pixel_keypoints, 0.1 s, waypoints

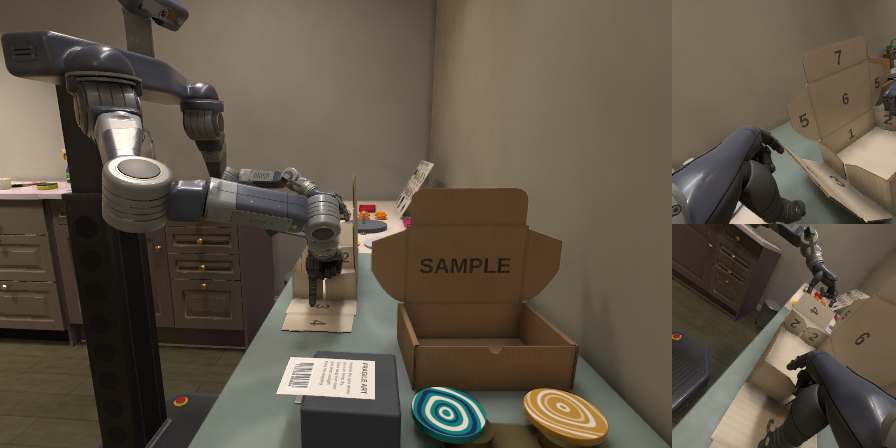R -45 147 857, -7 94 32, 9 -32 94, 72, tips 15 -12 123, 16 106 124, 7 44 74, -10 40 66, -22 39 60. L -5 -5 1178, 26 92 -29, -87 35 35, 49, tips 15 -3 124, 15 -90 125, 7 -43 74, -10 -41 66, -22 -39 60. Base. Camera 357, -1 -98 -21

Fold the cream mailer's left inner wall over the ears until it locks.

R482526501476614496482583503t500498500i500500500m500500501r500500502l500500501 L488463496489519496506509497t500500500i499500500m500500500r500500499l500500500 B500500500
